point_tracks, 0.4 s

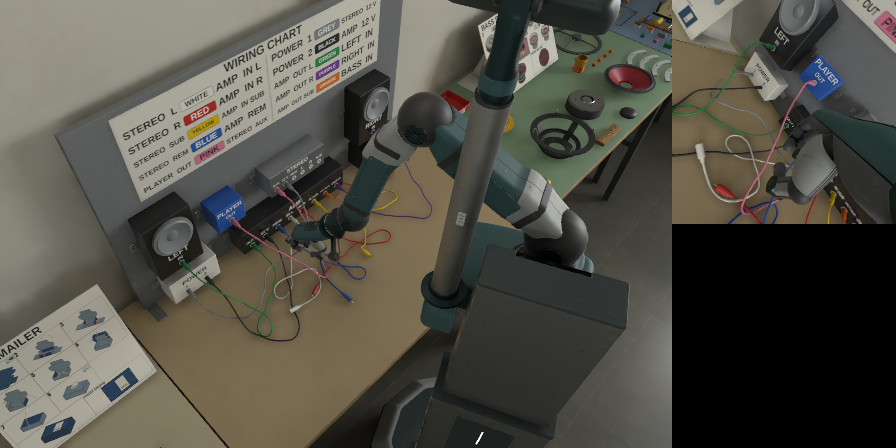R -78 78 1478, -4 61 79, -91 -35 23, 12, tips 17 28 107, 18 66 108, 6 43 74. Base. Camera 1326, 0 -64 -77
0: (305.5, 224.9, 1.384)
1: (311.0, 254.9, 1.475)
2: (300.1, 250.5, 1.482)
3: (0.017, 0.028, 0.107)
4: (0.018, 0.066, 0.108)
5: (0.006, 0.043, 0.074)
base: (0.000, 0.000, 0.000)

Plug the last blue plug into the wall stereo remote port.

0: (317.5, 244.4, 1.372)
1: (323.0, 260.3, 1.483)
2: (310.8, 259.2, 1.483)
3: (0.017, 0.028, 0.106)
4: (0.017, 0.066, 0.108)
5: (0.006, 0.044, 0.074)
